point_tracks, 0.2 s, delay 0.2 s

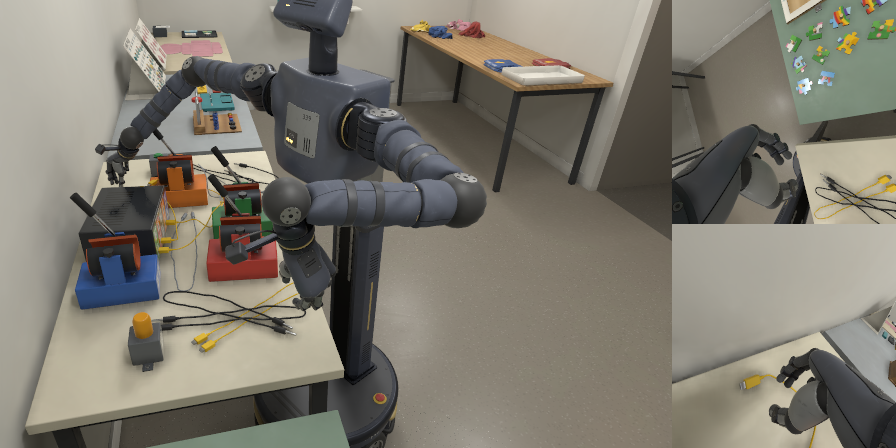R -781 -147 1805, -11 88 46, -73 -38 56, 32, tips 15 24 125, 23 71 126, 7 71 126, -10 40 66, -21 40 59. L -76 117 914, -28 30 91, -60 -79 8, 28, tips 15 -25 124, 24 -69 126, 6 -68 125, -10 -40 66, -22 -39 60. Base. Camera 1711, 4 -85 -52
0: (113.5, 150.1, 1.750)
1: (120.3, 184.4, 1.790)
2: (113.1, 179.6, 1.819)
3: (0.015, 0.024, 0.125)
4: (0.023, 0.071, 0.126)
5: (0.007, 0.071, 0.126)
6: (-0.010, 0.040, 0.066)
7: (-0.021, 0.040, 0.059)
10: (308.0, 273.4, 0.805)
11: (284.9, 276.9, 0.916)
12: (300.7, 298.2, 0.912)
13: (0.015, -0.025, 0.124)
14: (0.024, -0.069, 0.126)
15: (0.006, -0.068, 0.125)
16: (-0.010, -0.040, 0.066)
17: (-0.022, -0.039, 0.060)
base: (0.000, 0.000, 0.000)

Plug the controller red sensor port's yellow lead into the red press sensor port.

0: (111.3, 151.6, 1.748)
1: (119.3, 185.7, 1.791)
2: (110.3, 180.8, 1.818)
3: (0.015, 0.022, 0.125)
4: (0.023, 0.073, 0.126)
5: (0.007, 0.073, 0.126)
6: (-0.010, 0.040, 0.067)
7: (-0.022, 0.040, 0.058)
10: (308.0, 273.4, 0.805)
11: (284.8, 276.9, 0.916)
12: (300.6, 298.2, 0.912)
13: (0.015, -0.026, 0.124)
17: (-0.021, -0.039, 0.060)
